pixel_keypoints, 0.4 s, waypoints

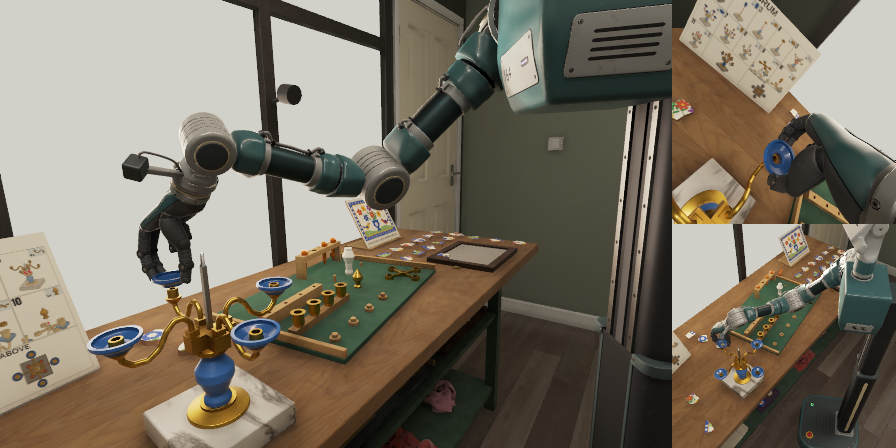R -267 79 594, 7 98 18, -88 -2 48, 50, tips 15 13 124, 24 78 125, 7 78 125, -10 42 56, -22 42 51. Base. Camera 399, -4 -98 -19

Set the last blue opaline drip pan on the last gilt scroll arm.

R324469507345581510324577498t500515498i499492499m500492498r500500500l501499501 B500500500
